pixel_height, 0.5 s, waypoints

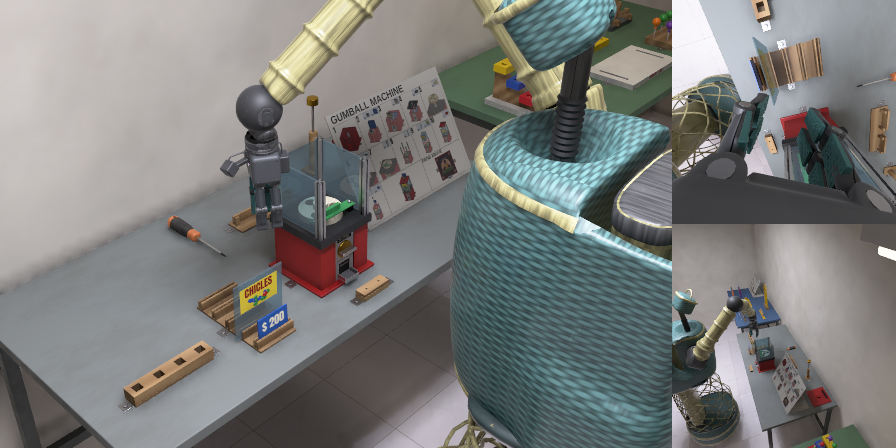R -141 932 1448, 1 100 1, -25 -1 97, 50. Base. Camera 1191, 0 55 83, 100 0 0

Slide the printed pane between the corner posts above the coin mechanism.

R254261176499437500500 B500500500
